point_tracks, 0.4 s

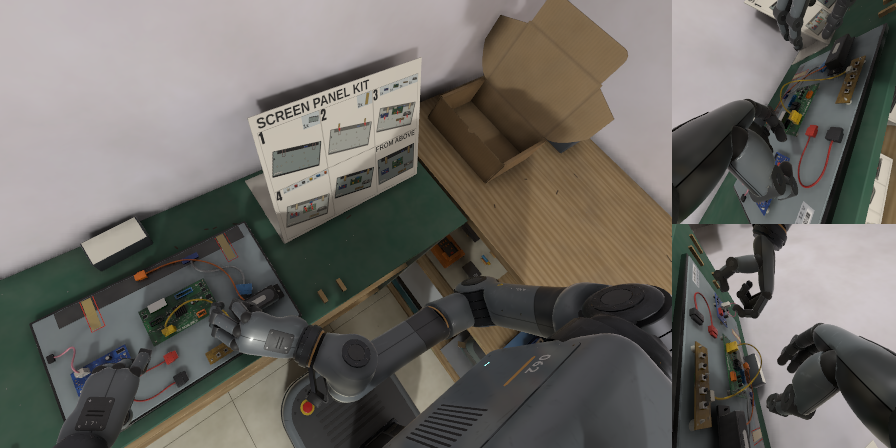R -177 158 588, -64 -28 72, -70 -19 -69, 42, tips 16 18 124, 26 76 124, 6 76 125, -13 41 66. L -338 265 561, -30 22 93, -10 96 -26, 15, tips 17 -25 108, 26 -68 108, 6 -44 75, -13 -41 66. Base. Camera 733, 18 -42 -89
0: (267.8, 351.4, 0.502)
1: (249.5, 313.3, 0.610)
2: (217.5, 313.1, 0.567)
3: (0.016, 0.018, 0.124)
4: (0.026, 0.076, 0.124)
5: (0.006, 0.076, 0.125)
6: (-0.013, 0.041, 0.066)
10: (109.8, 401.1, 0.450)
11: (130.0, 392.8, 0.557)
12: (135.4, 370.2, 0.566)
13: (0.017, -0.025, 0.108)
14: (0.026, -0.068, 0.108)
15: (0.006, -0.044, 0.075)
16: (-0.013, -0.041, 0.066)
base: (0.000, 0.000, 0.000)

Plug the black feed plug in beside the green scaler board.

0: (268.0, 351.3, 0.502)
1: (249.5, 313.3, 0.610)
2: (217.9, 313.1, 0.567)
4: (0.026, 0.076, 0.125)
10: (112.7, 397.8, 0.457)
11: (145.8, 392.0, 0.567)
12: (145.0, 370.0, 0.575)
14: (0.027, -0.068, 0.108)
